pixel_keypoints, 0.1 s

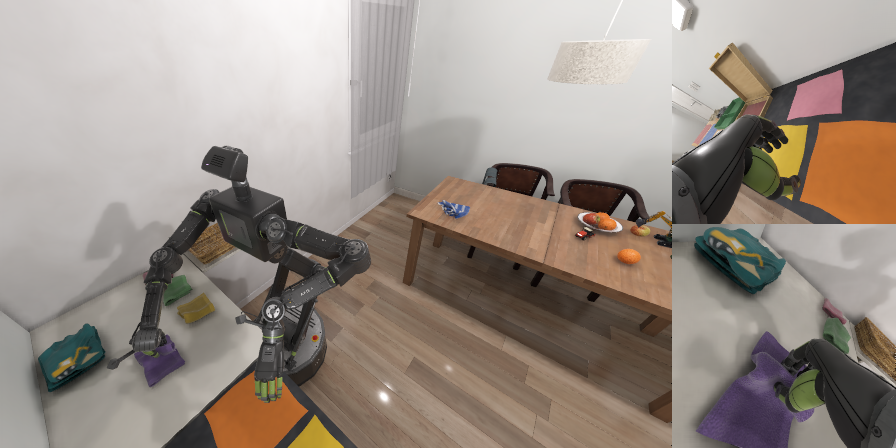R -710 512 997, 3 81 58, -76 -36 54, 9, tips 17 39 122, 21 63 125, 4 64 125, -13 59 121, -27 60 109. L -200 474 748, 2 89 46, 6 -46 89, 51, tips 15 -14 124, 21 -80 125, 4 -80 125, -13 -80 122, -28 -82 110. Base. Camera 1774, -4 -81 -58

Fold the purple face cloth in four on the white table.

R303660483318688487317684481t501513495i499490497m500494498r500499500l500501500 L426698501436717505428758495t500500500i500500500m500500500r500500500l500501500 B500500500
